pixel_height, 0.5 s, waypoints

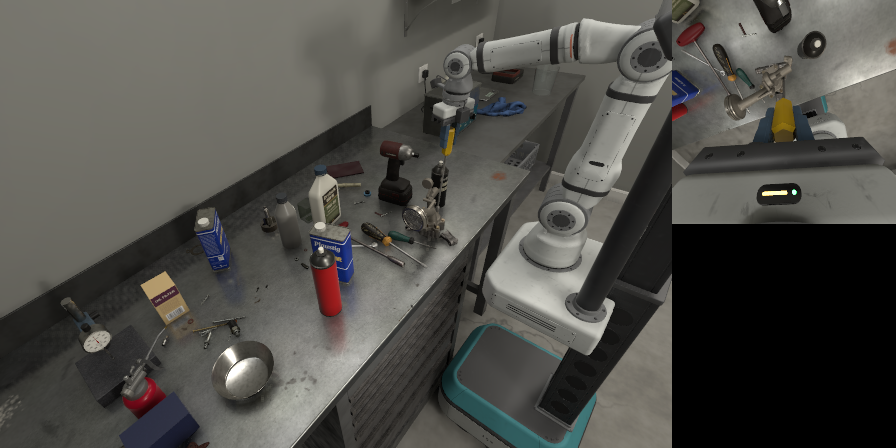R 276 538 980, -4 100 2, 86 2 51, 25. Base. Camera 853, -6 64 77, 100 10 0

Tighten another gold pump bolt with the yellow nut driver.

R447141315500507500490 B501500500
